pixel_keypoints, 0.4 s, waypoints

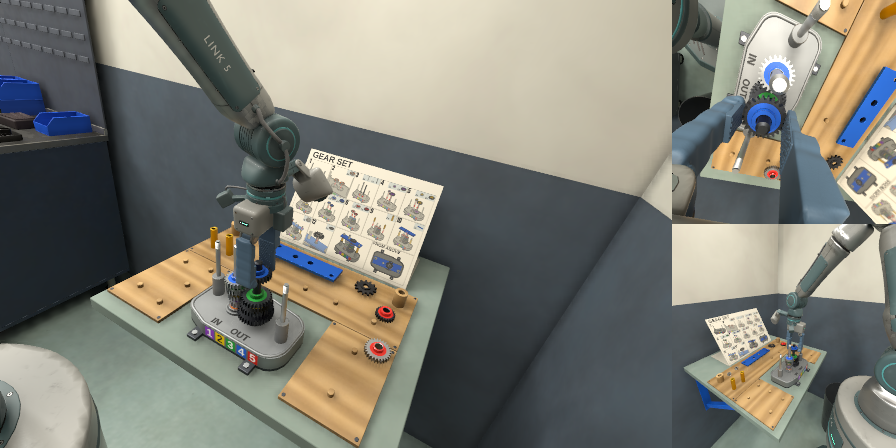R -135 78 594, -13 84 52, 40 -44 81, 48. Base. Camera 503, 16 -88 -45

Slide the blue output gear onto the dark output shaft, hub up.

R429503526419591532436566515 B500500500
